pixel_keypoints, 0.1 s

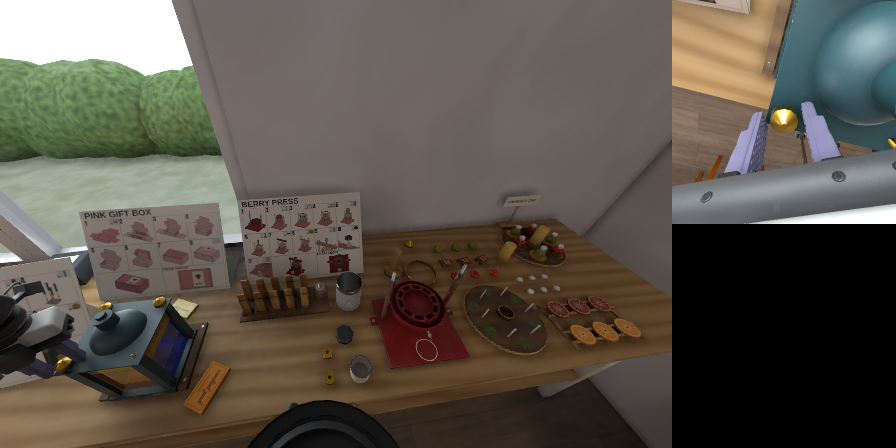R -531 270 435, 0 78 63, 80 -38 46, 35. Base. Head -7 39. Camera 677, 0 -78 -63

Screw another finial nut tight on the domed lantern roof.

R171662499209727484246685514 E499500
